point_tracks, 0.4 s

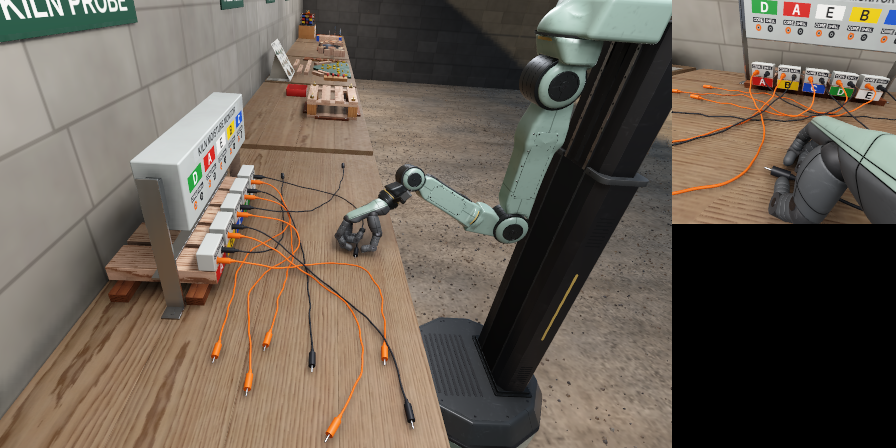R 57 80 1039, -13 99 6, -99 -13 10, 9, tips 22 36 129, 23 77 131, 8 52 90, -13 49 79. Base. Camera 622, 6 -84 -53
0: (360.7, 209.4, 1.033)
1: (360.2, 251.9, 1.038)
2: (349.9, 250.4, 1.041)
3: (0.022, 0.036, 0.129)
4: (0.023, 0.077, 0.131)
5: (0.008, 0.052, 0.090)
6: (-0.013, 0.049, 0.079)
base: (0.000, 0.000, 0.000)

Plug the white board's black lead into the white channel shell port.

0: (360.4, 212.1, 1.036)
1: (358.4, 254.2, 1.042)
2: (351.0, 253.1, 1.044)
3: (0.022, 0.040, 0.129)
4: (0.024, 0.067, 0.131)
6: (-0.014, 0.048, 0.079)
